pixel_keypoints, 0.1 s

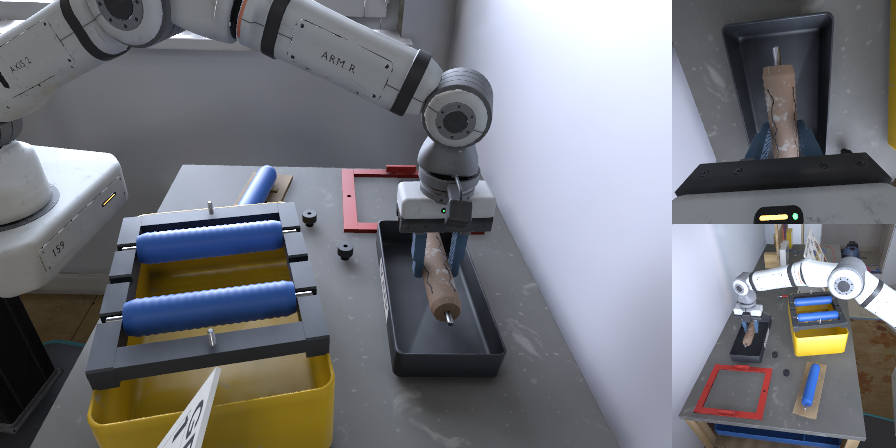R 134 57 645, 1 81 58, -100 2 0, 37. Camera 482, 3 -82 -58

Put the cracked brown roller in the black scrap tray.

R605479530603586527588587527
